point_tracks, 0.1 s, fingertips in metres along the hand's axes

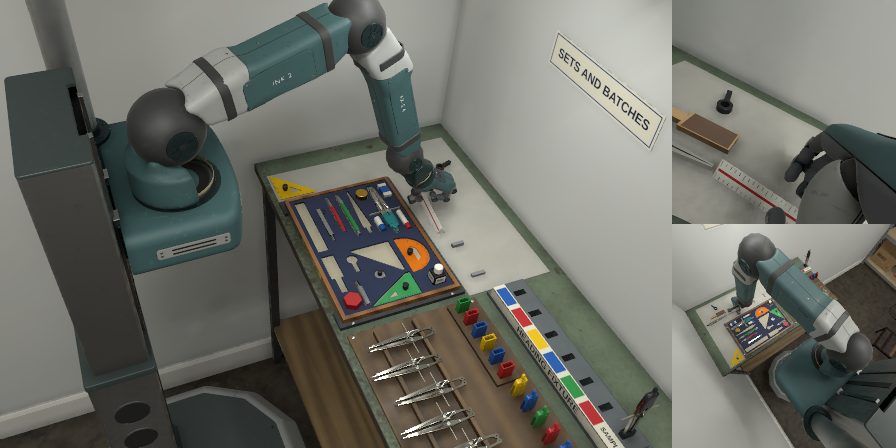R 213 -52 1577, -15 53 83, 97 -10 24, 18, tips 17 24 106, 17 70 108, 6 44 75. Base. Camera 1893, 3 -72 -70
0: (441.7, 169.6, 1.477)
1: (419.3, 201.1, 1.573)
2: (434.7, 199.7, 1.582)
3 thumb: (0.017, 0.024, 0.106)
4 index: (0.017, 0.070, 0.108)
5 middle: (0.006, 0.044, 0.075)
base: (0.000, 0.000, 0.000)

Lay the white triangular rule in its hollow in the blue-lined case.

0: (440.8, 173.8, 1.486)
1: (418.6, 205.0, 1.581)
2: (434.1, 203.5, 1.590)
3 thumb: (0.017, 0.023, 0.106)
4 index: (0.017, 0.071, 0.108)
base: (0.000, 0.000, -0.001)
